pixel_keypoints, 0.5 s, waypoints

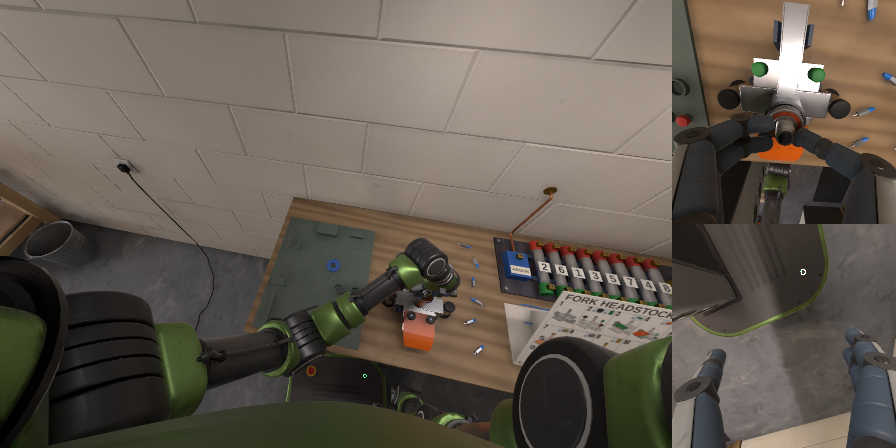R 206 710 957, 3 47 88, 37 -83 42, 126, tips 0 -75 146, 12 74 147, -12 74 147. L 277 212 773, 0 54 84, 98 17 -11, 20, tips 0 19 130, 12 -17 131, -12 -18 131. Base. Camera 1726, 0 -54 -84

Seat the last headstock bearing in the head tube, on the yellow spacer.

R559790499t500500500 L602583512593605512584602510t500500500i500501500m500499500
